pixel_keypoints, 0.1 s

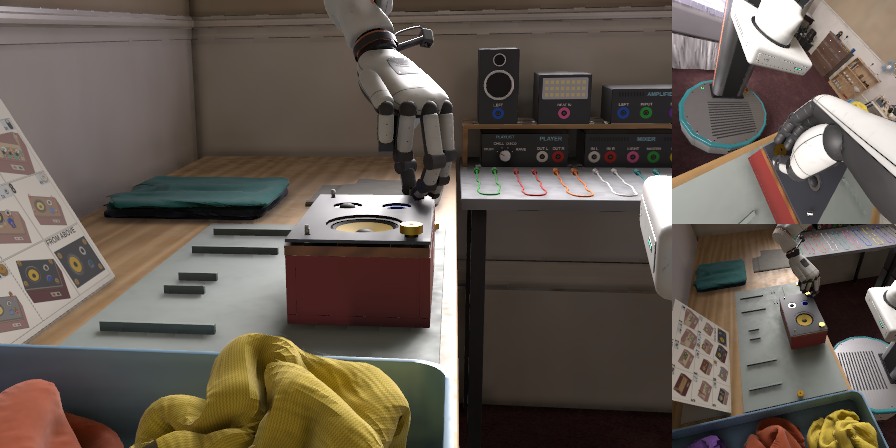R 118 -59 1165, 2 97 22, 46 19 -87, 19, tips 20 46 177, 34 87 178, 9 86 178, -14 61 80, -31 59 72. Base. Camera 347, -2 -97 -23

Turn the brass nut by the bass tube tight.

R581311500570433501590440500t500499500i500502500m500502500r500500500l501500500 B500500500
